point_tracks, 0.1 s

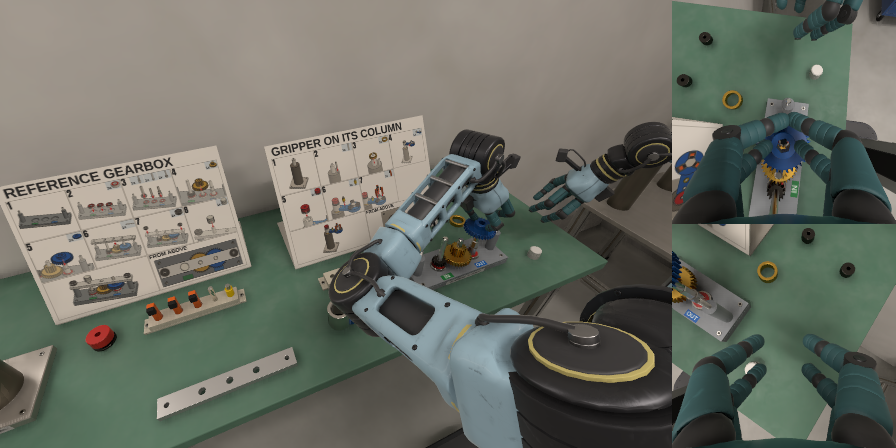R 508 -43 757, -38 48 79, 57 -55 61, 39, tips 19 -28 131, 19 28 131, -19 28 131, -19 -28 131. L 341 -17 692, 46 48 75, 49 57 -66, 0, tips 19 10 126, 19 -2 124, -19 -20 130, -19 19 130. Base. Camera 588, -3 -75 -66
0: (592.8, 176.2, 0.662)
1: (540.1, 212.1, 0.738)
2: (543.8, 199.5, 0.775)
3: (0.019, -0.028, 0.131)
4: (0.019, 0.028, 0.131)
5: (-0.019, 0.028, 0.131)
6: (-0.019, -0.028, 0.131)
10: (481.4, 184.9, 0.602)
11: (490.6, 217.8, 0.685)
12: (483.3, 212.9, 0.698)
13: (0.019, 0.010, 0.126)
14: (0.019, -0.002, 0.124)
15: (-0.019, -0.020, 0.130)
16: (-0.019, 0.019, 0.130)
base: (0.000, 0.000, 0.000)

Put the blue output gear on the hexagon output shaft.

0: (592.7, 176.2, 0.662)
1: (540.0, 212.1, 0.738)
2: (543.8, 199.5, 0.775)
5: (-0.019, 0.028, 0.132)
6: (-0.019, -0.028, 0.132)
10: (478.9, 192.2, 0.614)
11: (488.2, 223.7, 0.697)
12: (481.1, 218.8, 0.710)
13: (0.019, 0.006, 0.124)
14: (0.019, 0.004, 0.121)
15: (-0.019, 0.006, 0.119)
16: (-0.019, -0.006, 0.119)
